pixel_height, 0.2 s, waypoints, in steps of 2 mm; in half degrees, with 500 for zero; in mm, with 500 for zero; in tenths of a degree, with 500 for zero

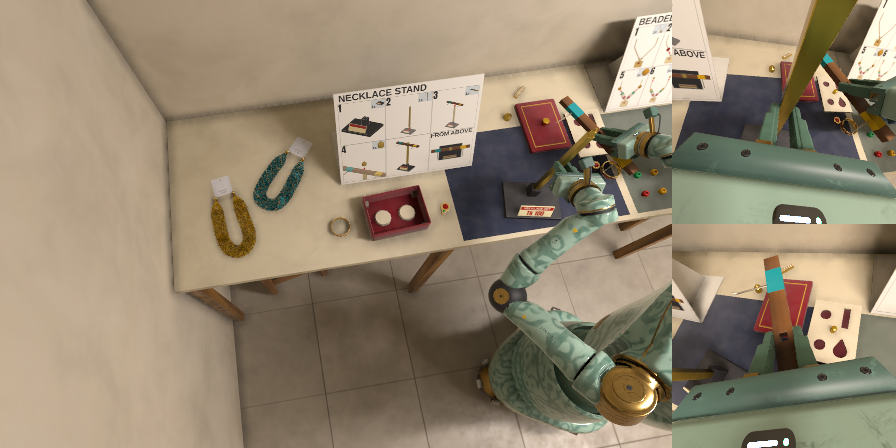R 761 1133 675, -42 67 62, 83 1 55, 26. L 604 1078 544, 3 57 82, 100 0 -4, 15. Base. Camera 2109, 0 94 33, 100 0 0

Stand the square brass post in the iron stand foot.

R599133488500500500474 L559168508500499501485 B500500500
